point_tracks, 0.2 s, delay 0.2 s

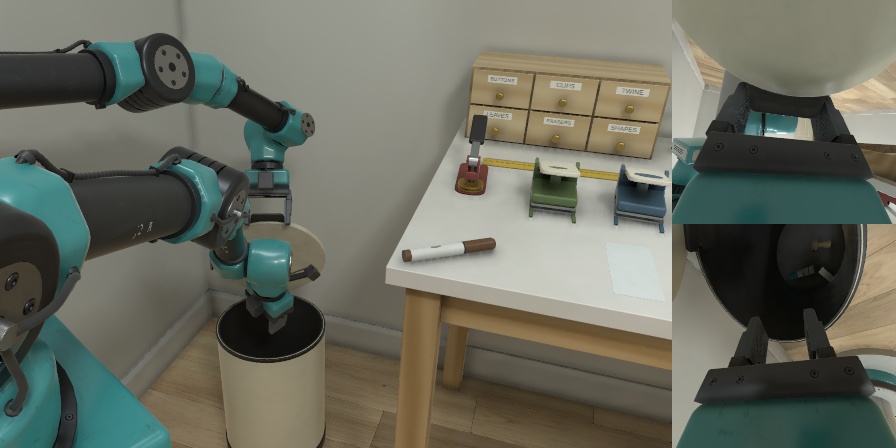R -143 196 1291, -10 66 75, 67 60 -44, 46. L -146 -10 1292, 1 99 -13, 100 -1 4, 75. Camera 1192, 1 -88 -47
0: (268.8, 282.2, 1.202)
1: (258.2, 305.0, 1.306)
2: (277.5, 325.8, 1.277)
10: (266.3, 163.1, 1.308)
11: (288.5, 218.2, 1.294)
12: (243.6, 218.5, 1.290)

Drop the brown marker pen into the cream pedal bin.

0: (277.9, 262.1, 1.159)
1: (265.3, 290.8, 1.259)
2: (284.5, 311.9, 1.226)
10: (266.0, 162.9, 1.308)
11: (286.3, 218.0, 1.294)
12: (245.4, 218.3, 1.291)
